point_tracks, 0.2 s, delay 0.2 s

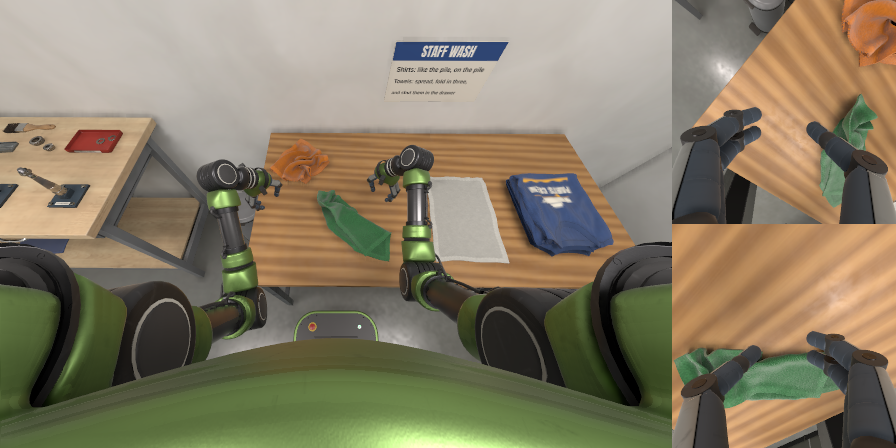R 175 -121 871, 0 45 89, 82 51 -25, 50, tips 0 -34 146, 12 33 147, -12 33 146. L -238 -87 784, 0 32 95, 79 -58 20, 49, tips 0 34 145, 12 -33 147, -12 -33 147. Base. Head 0 63. Camera 1663, 0 -45 -89
0: (386.4, 171.6, 0.764)
1: (372.3, 187.7, 0.880)
2: (388.0, 196.2, 0.862)
3: (0.000, -0.034, 0.146)
4: (0.012, 0.033, 0.147)
5: (-0.012, 0.033, 0.146)
10: (255.7, 180.9, 0.671)
11: (275.5, 192.5, 0.791)
12: (258.6, 203.6, 0.777)
13: (0.000, 0.034, 0.145)
14: (0.012, -0.033, 0.147)
15: (-0.012, -0.033, 0.147)
base: (0.000, 0.000, 0.000)
head: (-0.002, 1.099)

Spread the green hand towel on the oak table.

0: (389.5, 172.4, 0.762)
1: (374.9, 188.3, 0.878)
2: (390.7, 196.9, 0.860)
3: (0.000, -0.033, 0.146)
10: (255.7, 180.8, 0.671)
11: (275.5, 192.5, 0.791)
12: (258.5, 203.7, 0.778)
